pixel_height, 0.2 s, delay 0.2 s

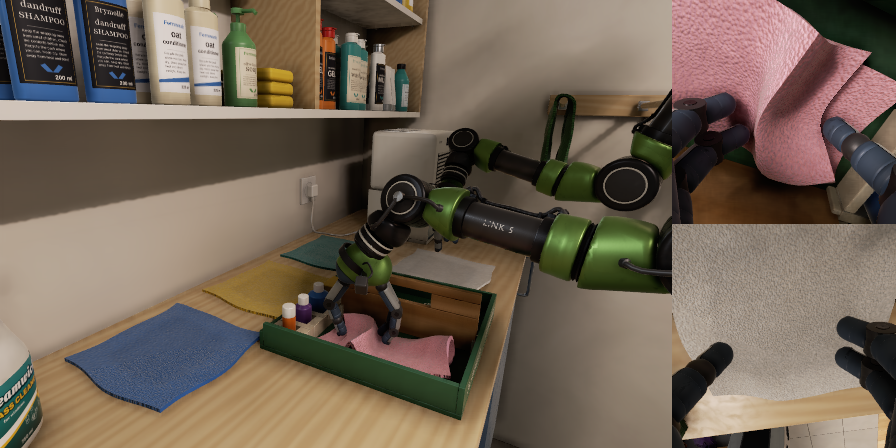R 278 304 942, 0 100 -1, 57 1 82, 71, tips 0 -45 145, 12 44 147, -12 43 146. L 54 355 601, 3 100 0, -98 3 21, 55, tips 0 36 146, 12 -41 147, -12 -31 147. Base. Camera 386, 1 27 96, 100 -2 0

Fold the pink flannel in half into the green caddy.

R444240082500500500501t500500500i500500500m500500500 L358304086500505504499i500505500m500496500 B500500500
